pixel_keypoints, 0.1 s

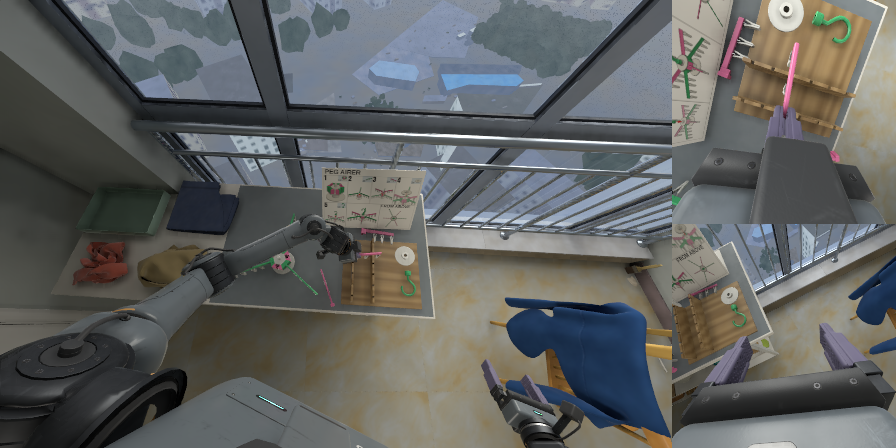R 451 397 591, 21 -31 93, 94 33 -11, 94. L 77 116 849, 41 33 85, 6 92 -39, 5. Base. Head 22 67. Camera 1007, 0 -39 -92

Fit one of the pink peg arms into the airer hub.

L500533494514545501513539496 B500500500
